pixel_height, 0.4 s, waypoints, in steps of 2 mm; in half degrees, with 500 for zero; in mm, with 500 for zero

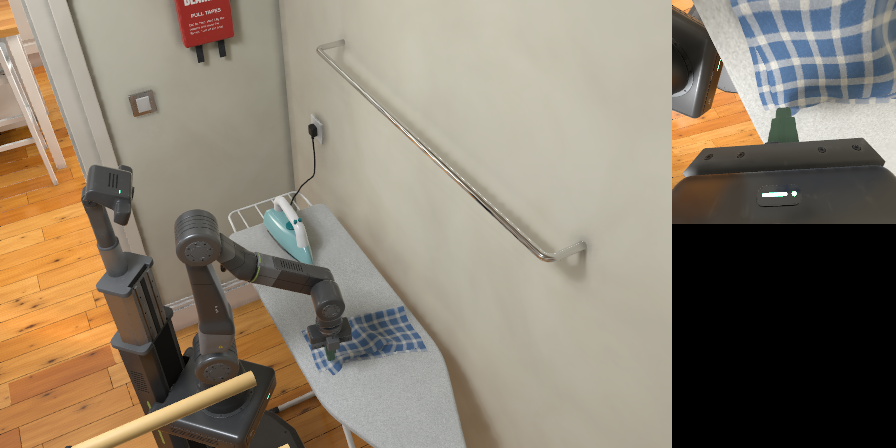R -51 1442 1071, 0 100 0, 96 0 28, 0. Camera 2372, -2 67 74, 100 3 0

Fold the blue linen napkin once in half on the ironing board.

R330362448500500500501
